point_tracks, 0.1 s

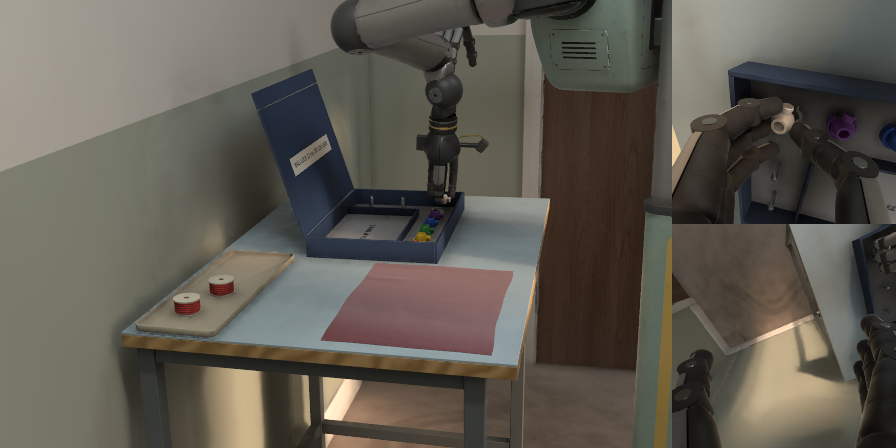R 284 -374 2103, 4 96 28, -58 24 -78, 126, tips 0 -75 145, 23 74 147, 0 74 147, -23 74 147. L 225 -65 1947, 2 89 46, -22 45 -87, 13, tips 0 13 144, 23 -10 146, 0 -17 147, -23 -10 145. Base. Camera 535, -4 -96 -28
0: (456.8, 9.6, 2.070)
1: (471.3, 59.2, 2.160)
2: (441.4, 65.9, 2.047)
3: (0.000, -0.075, 0.145)
4: (0.023, 0.074, 0.147)
5: (0.000, 0.074, 0.147)
6: (-0.023, 0.074, 0.147)
10: (441.2, 141.1, 1.892)
11: (438.3, 196.1, 1.933)
12: (440.1, 189.7, 1.961)
13: (0.000, 0.013, 0.144)
14: (0.023, -0.010, 0.146)
15: (0.000, -0.017, 0.147)
16: (-0.023, -0.010, 0.145)
base: (0.000, 0.000, 0.000)

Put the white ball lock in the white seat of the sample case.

0: (456.7, 9.6, 2.070)
1: (471.2, 59.2, 2.160)
2: (441.2, 65.9, 2.046)
10: (440.9, 141.1, 1.891)
11: (438.4, 194.9, 1.938)
12: (439.5, 191.0, 1.955)
13: (0.000, 0.006, 0.141)
14: (0.023, -0.007, 0.145)
15: (0.000, -0.006, 0.144)
